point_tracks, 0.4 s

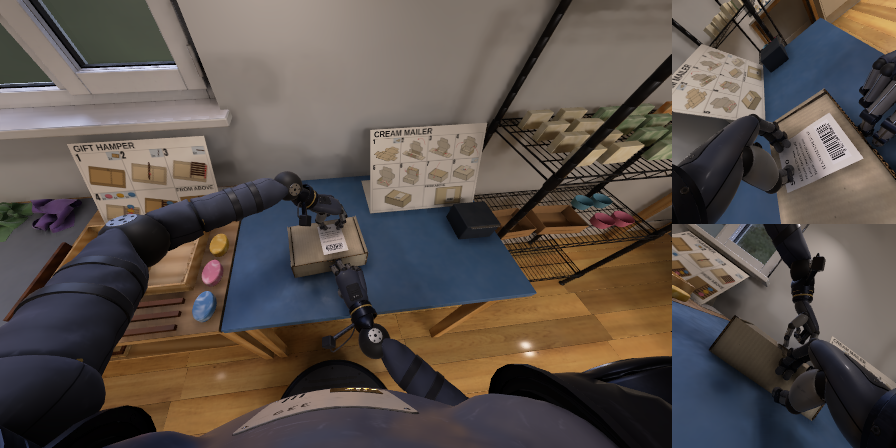R 3 150 682, -24 -11 96, -23 -96 -17, 17, tips 15 31 124, 24 63 125, 6 63 126, -10 40 66, -21 39 59. L -16 9 727, 0 60 80, -95 24 -18, 25, tips 12 -29 123, 23 -69 124, 6 -69 124, -10 -40 65, -22 -39 59. Base. Head -5 52. Camera 669, 0 -62 -79
0: (347.6, 287.6, 0.566)
1: (337.3, 277.9, 0.685)
2: (334.5, 266.7, 0.679)
3: (0.015, 0.031, 0.124)
4: (0.024, 0.063, 0.125)
5: (0.006, 0.063, 0.126)
6: (-0.010, 0.040, 0.066)
7: (-0.021, 0.039, 0.059)
10: (329.1, 200.4, 0.631)
11: (323.2, 227.4, 0.723)
12: (336.6, 224.0, 0.731)
13: (0.012, -0.029, 0.123)
14: (0.023, -0.069, 0.124)
15: (0.006, -0.069, 0.124)
16: (-0.010, -0.040, 0.065)
17: (-0.022, -0.039, 0.059)
base: (0.000, 0.000, 0.000)
head: (-0.088, 0.909)

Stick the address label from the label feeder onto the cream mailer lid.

0: (347.6, 287.5, 0.566)
1: (337.3, 277.9, 0.685)
2: (334.5, 266.6, 0.679)
3: (0.015, 0.030, 0.124)
4: (0.024, 0.062, 0.125)
10: (330.1, 209.3, 0.627)
11: (322.8, 235.9, 0.717)
12: (338.3, 232.0, 0.727)
13: (0.015, -0.023, 0.124)
14: (0.023, -0.070, 0.125)
15: (0.006, -0.070, 0.125)
16: (-0.010, -0.040, 0.064)
17: (-0.021, -0.039, 0.058)
